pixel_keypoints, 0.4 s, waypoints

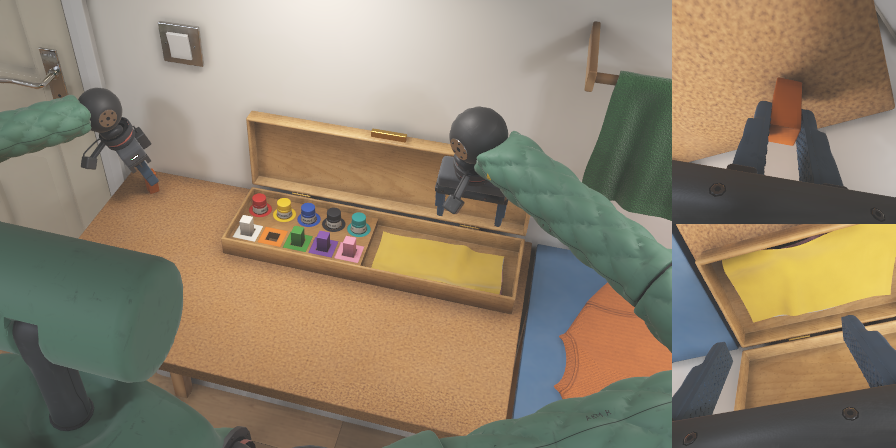R 234 -19 1335, 8 56 83, -96 -19 22, 90. L -410 -106 1675, 29 58 76, -53 -56 63, 21. Base. Camera 1882, 0 -74 -67

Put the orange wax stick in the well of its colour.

R636420500663491500601474500 L284339471309389472316401475 B500500500
